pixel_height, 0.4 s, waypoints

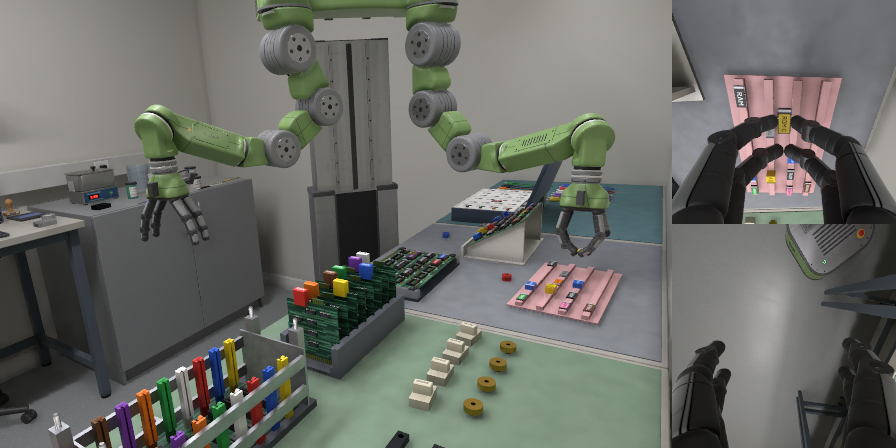R -398 284 1059, 0 100 0, 92 0 -38, 126, tips 18 -74 147, 18 74 147, -18 74 147, -18 -74 147. L 522 357 997, -8 99 -11, 79 -1 -62, 12, tips 18 14 146, 18 -14 146, -18 -8 144, -18 8 145. Base. Camera 425, -2 26 97, 100 6 0

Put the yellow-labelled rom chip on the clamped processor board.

R173235140500500500500m500500500 L525246080501498500488t500495499i500506498m500501500r500498500 B500500500
